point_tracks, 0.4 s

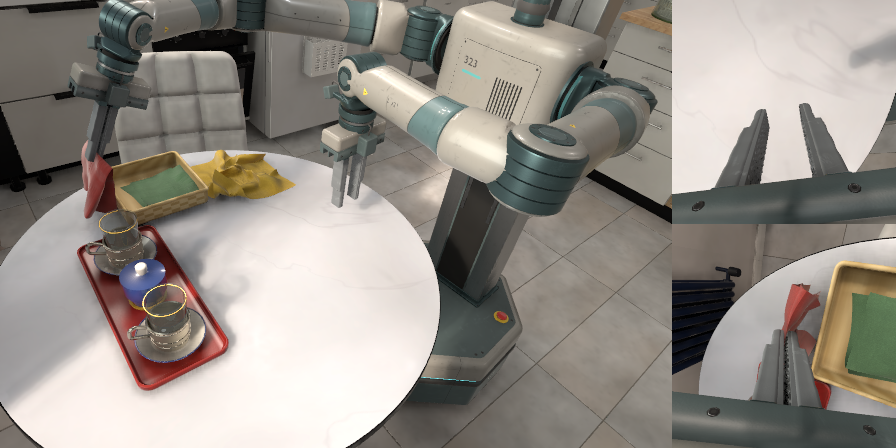R -479 -138 912, -42 83 37, 66 0 75, 2. L 19 -58 953, -10 76 65, 72 -39 57, 35. Camera 1409, 11 -76 -64
0: (107.6, 96.8, 0.867)
1: (87.2, 152.5, 0.903)
2: (99.2, 153.9, 0.920)
10: (351.7, 144.8, 0.875)
11: (353.6, 190.4, 0.969)
12: (334.8, 200.0, 0.937)

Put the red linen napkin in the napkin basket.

0: (134.0, 97.7, 0.900)
1: (112.0, 151.4, 0.933)
2: (123.8, 153.0, 0.951)
10: (342.4, 137.7, 0.891)
11: (345.1, 183.2, 0.984)
12: (326.3, 192.3, 0.952)
